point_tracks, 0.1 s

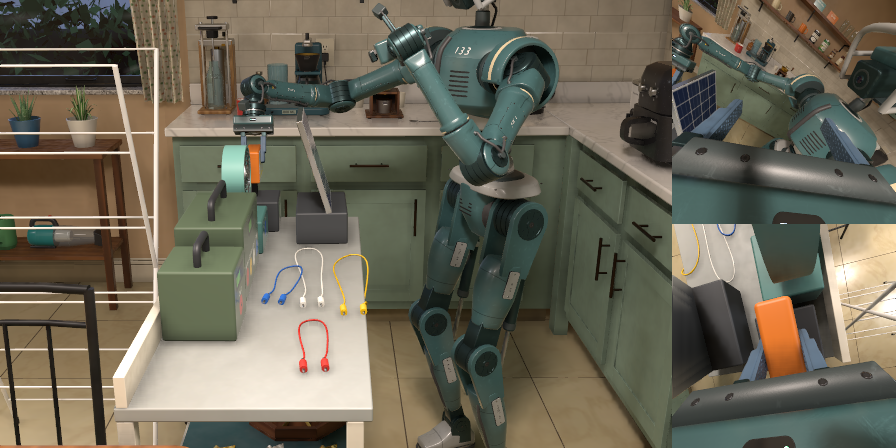R -233 -185 2128, 1 99 -11, -100 1 -1, 40. L 142 -411 1743, -1 -19 98, 92 -38 -7, 110. Base. Camera 1494, 0 -95 -31
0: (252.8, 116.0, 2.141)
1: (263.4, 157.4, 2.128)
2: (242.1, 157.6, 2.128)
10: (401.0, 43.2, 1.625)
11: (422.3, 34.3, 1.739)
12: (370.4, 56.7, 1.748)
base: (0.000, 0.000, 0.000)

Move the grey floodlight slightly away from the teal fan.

0: (252.6, 110.0, 2.136)
1: (256.1, 151.6, 2.123)
2: (249.0, 151.7, 2.123)
10: (401.6, 43.0, 1.625)
11: (422.9, 34.1, 1.739)
12: (370.9, 56.5, 1.747)
